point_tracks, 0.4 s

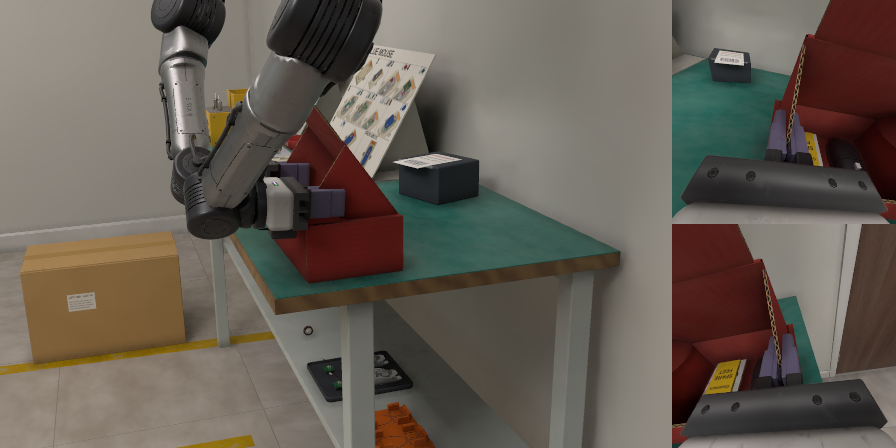R -2 -32 1098, 96 -3 28, 27 28 -92, 2. L -57 -82 1274, 95 -5 31, 31 25 -92, 2. Base. Camera 395, -3 -96 -28
0: (249.8, 202.8, 1.065)
1: (331.8, 198.7, 1.109)
2: (336.1, 202.7, 1.088)
10: (227.4, 175.2, 1.237)
11: (301.9, 174.5, 1.264)
12: (298.3, 172.0, 1.285)
base: (0.000, 0.000, 0.000)

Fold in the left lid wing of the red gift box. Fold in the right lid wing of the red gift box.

0: (249.9, 203.0, 1.066)
1: (329.8, 196.8, 1.120)
2: (338.6, 205.1, 1.077)
10: (227.5, 176.0, 1.238)
11: (301.8, 175.1, 1.266)
12: (298.5, 172.8, 1.284)
